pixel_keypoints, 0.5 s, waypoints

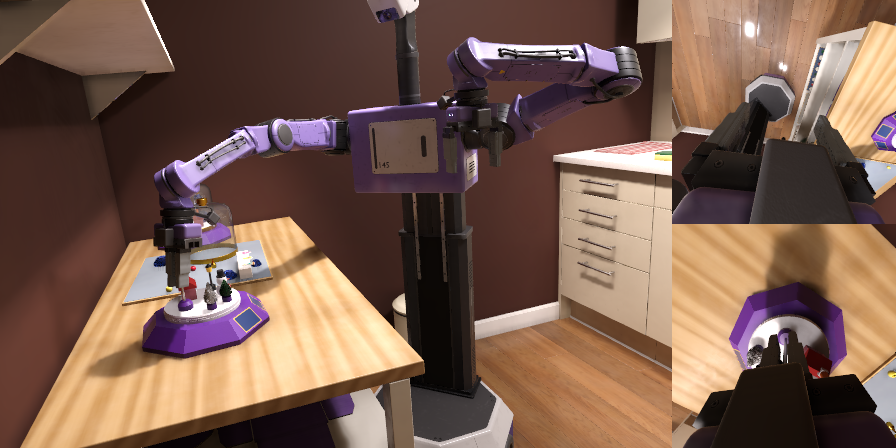R -335 121 1013, -1 100 5, -87 -3 49, 14. L 294 -128 1021, 10 96 24, -96 16 -25, 94. Base. Camera 459, -10 -96 -24

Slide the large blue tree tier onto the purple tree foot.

R337459490349546480326541500 L634324500612415501659404500 B500500500
